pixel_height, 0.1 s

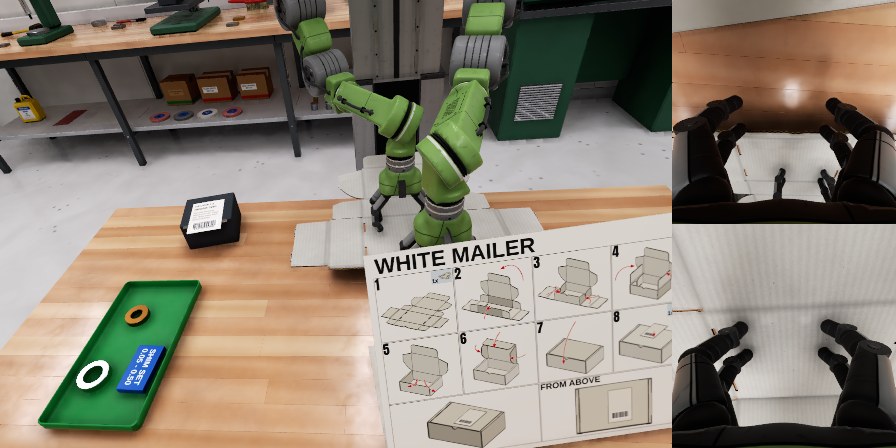R 93 584 704, 0 100 -1, 100 0 -4, 81, tips 18 -48 147, 18 49 146, -18 50 147, -18 -48 146. L 136 540 499, 2 100 5, -100 1 3, 92, tips 18 54 146, 18 -54 146, -18 -55 147, -18 53 147. Base. Camera 601, -6 63 77, 99 10 0

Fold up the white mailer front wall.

R398223004501500500501i500500502m500496500r500506502 L435251075495501501499t500500500i500500500m500501500r500501500 B500500500
